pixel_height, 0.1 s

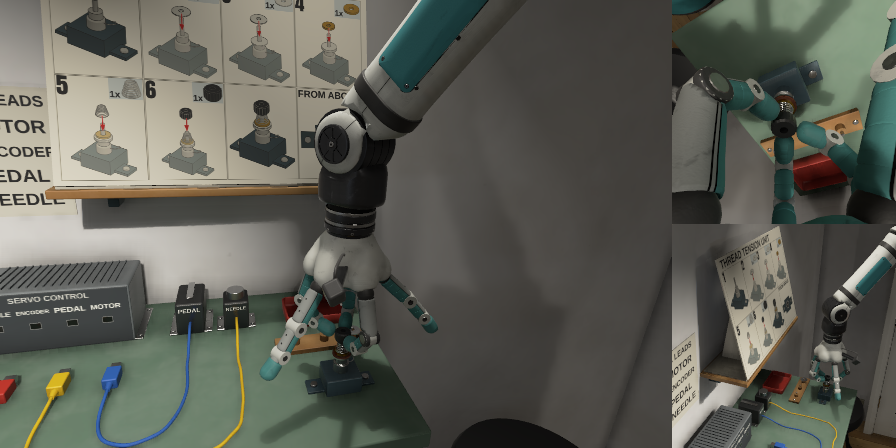R 23 297 428, 0 100 0, -45 0 90, 23, tips 0 -20 133, 109 -35 133, 11 16 132, -11 16 132, -112 -37 129. Camera 368, 2 31 95, 100 -5 0

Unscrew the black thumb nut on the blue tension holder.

R342338070500554500499t500501499i504499496m500501499r500500500l500500500
